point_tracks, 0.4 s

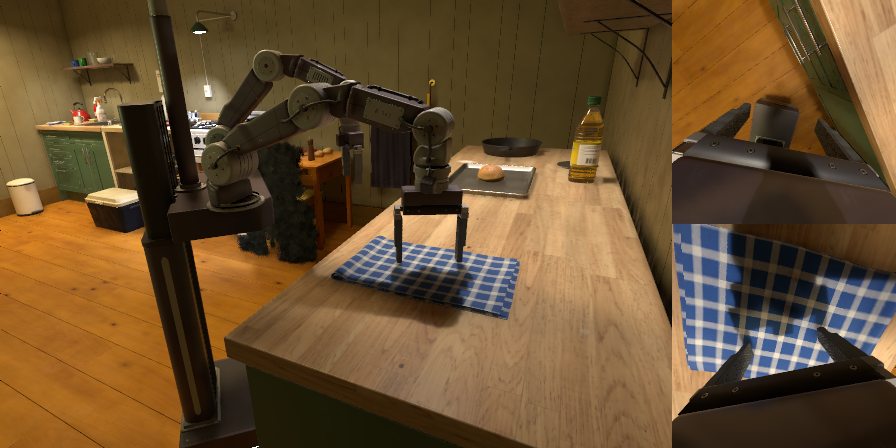R 192 65 828, 4 94 35, -100 2 8, 110. L 53 -156 1297, 5 93 35, 28 33 -90, 110. Camera 1297, -5 -93 -35
0: (429.8, 198.8, 0.786)
1: (459.6, 253.8, 0.823)
2: (395.9, 254.6, 0.833)
10: (349.9, 137.6, 1.255)
11: (357.8, 179.5, 1.239)
12: (345.2, 170.7, 1.356)

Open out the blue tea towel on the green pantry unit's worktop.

0: (429.7, 204.2, 0.790)
1: (459.3, 258.7, 0.827)
2: (396.0, 259.4, 0.837)
10: (349.9, 137.6, 1.255)
11: (357.8, 179.5, 1.239)
12: (345.2, 170.8, 1.356)
